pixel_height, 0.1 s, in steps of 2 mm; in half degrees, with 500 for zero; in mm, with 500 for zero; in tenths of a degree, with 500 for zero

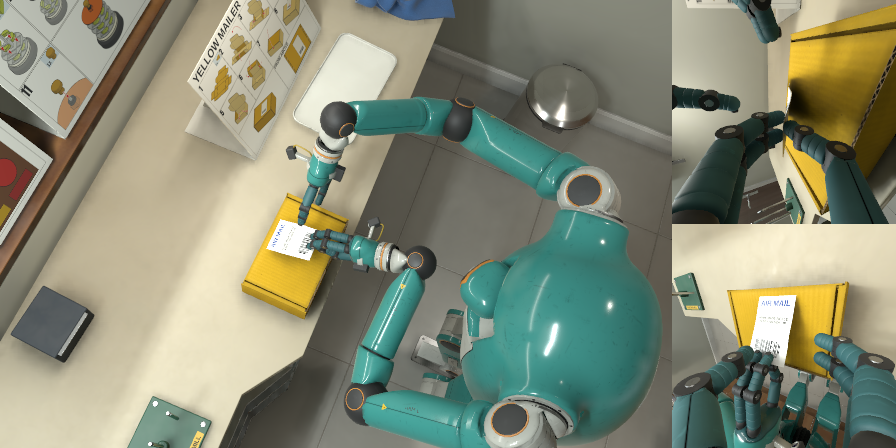R 63 1411 535, -20 86 -46, 34 51 79, 66, tips 0 -42 145, 12 41 146, -12 41 146. L 81 1443 465, -88 38 28, 35 93 -15, 0, tips 0 8 145, 12 -7 147, -12 -7 147. Base. Camera 2390, 8 94 33, 100 -9 0

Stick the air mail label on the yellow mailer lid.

R304216487500500500501t500500500i500500500m500500500 L316246467495500490501t500497499i500502499m500502499 B500500500
